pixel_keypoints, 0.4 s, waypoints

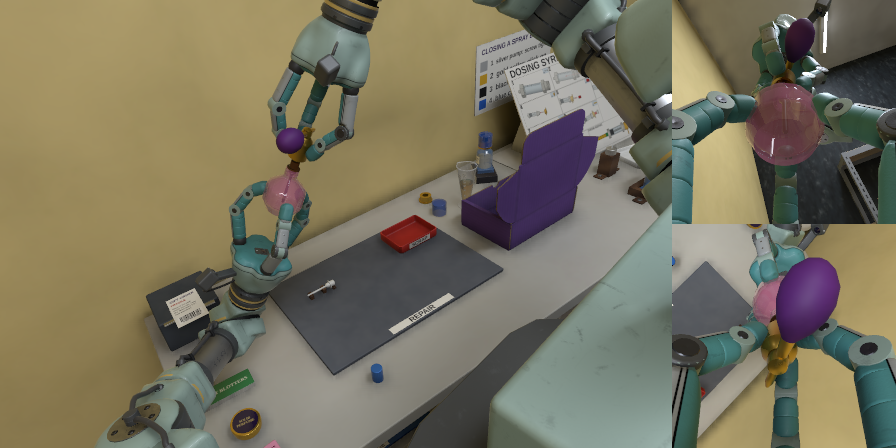R -45 -105 591, -36 79 49, -77 -55 32, 18, tips 0 -21 147, 15 6 146, -11 8 145. L -73 -32 631, 35 -80 -48, 26 57 -78, 43, tips 0 29 146, 24 -16 145, -27 -14 146. Base. Camera 668, -14 -82 -56

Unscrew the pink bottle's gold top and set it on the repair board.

R520221537494363536482350533t501520490i479487486m510486492 L421563500448477509443449490t500478490i475516486m529516484 B500500500
